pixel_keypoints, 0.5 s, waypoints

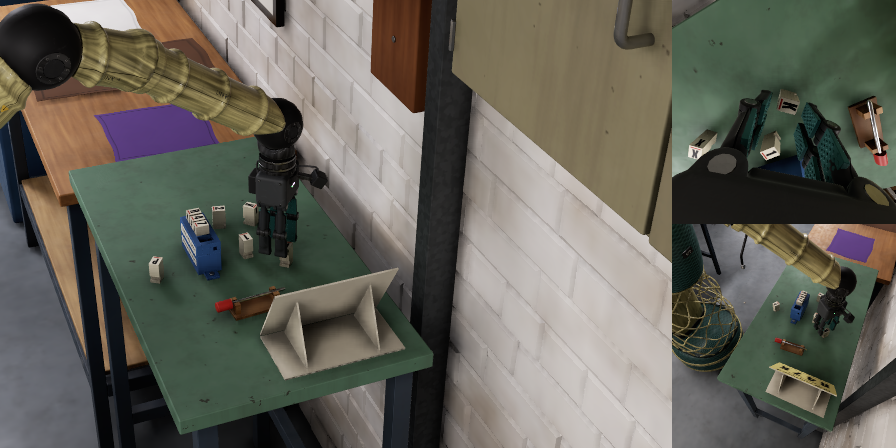R -104 26 2005, -2 84 54, -28 51 -81, 42. Camera 1166, 2 -84 -54

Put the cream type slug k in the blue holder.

R440439502443520494439530510
